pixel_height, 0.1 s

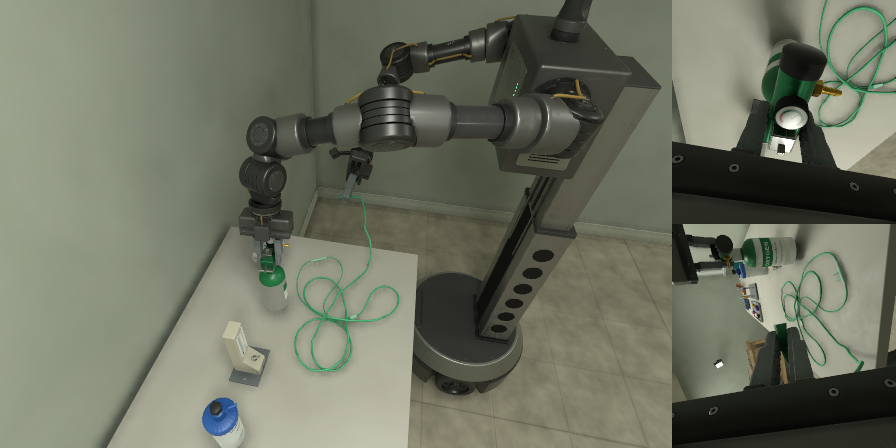R 37 691 818, -32 38 -87, -2 91 41, 10. L -147 673 570, -2 98 -22, 99 -1 -11, 32. Camera 861, 1 70 71, 100 -1 0

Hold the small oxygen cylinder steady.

R345195170500500500490 L278240193501496500468
